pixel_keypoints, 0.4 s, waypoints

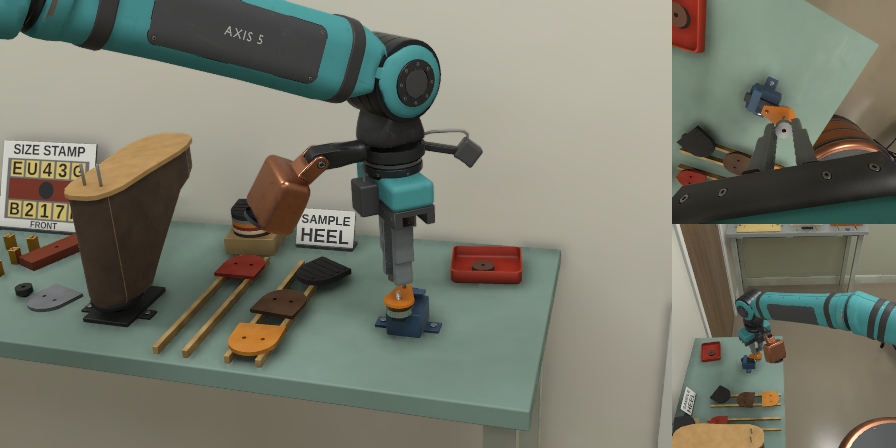R 70 51 963, 7 91 40, 33 36 -88, 21. Camera 534, -7 -91 -40

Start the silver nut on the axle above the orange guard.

R556432505556572496563582514
